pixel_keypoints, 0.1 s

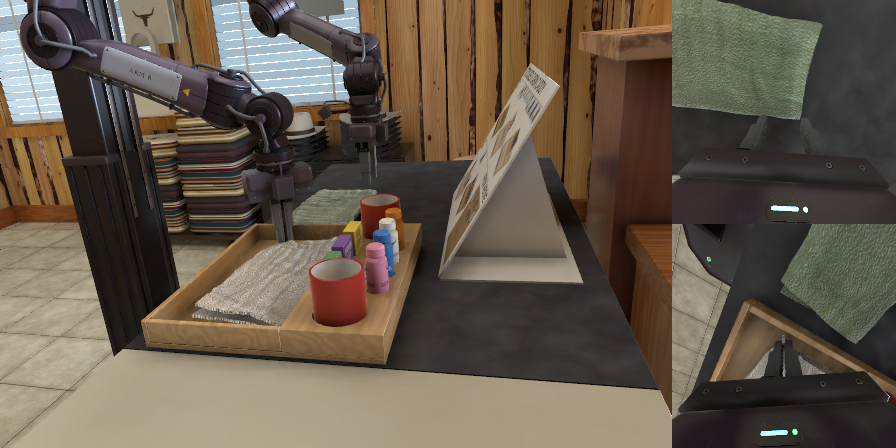R -90 20 927, 9 94 32, 93 -19 30, 4. L 73 -105 1167, 9 94 33, 26 -34 91, 47. Base. Camera 341, -9 -94 -33

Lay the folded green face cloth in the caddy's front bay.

R439416500440519499456514502 L528346500 B500500500
